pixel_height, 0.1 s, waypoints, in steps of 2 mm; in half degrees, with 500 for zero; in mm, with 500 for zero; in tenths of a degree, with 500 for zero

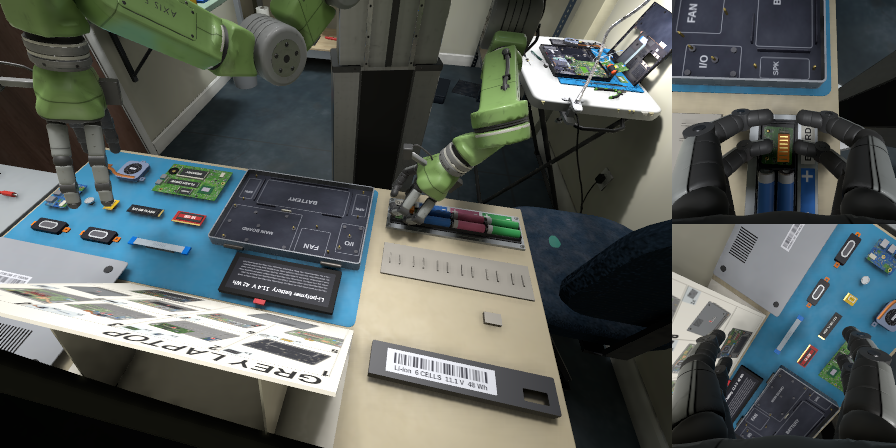R -363 310 369, -20 96 -18, -39 9 92, 126, tips 18 -74 147, 18 74 147, -18 74 147, -18 -74 147. L 136 490 465, -50 86 10, 20 0 98, 22, tips 18 19 131, 18 -18 131, -18 -20 130, -18 19 130. Base. Camera 1337, 0 76 64, 100 -1 0

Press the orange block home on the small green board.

R095168514501501499500i500500500 L397202428500502500493t500495500i500505500m500505500r500495500 B500500500
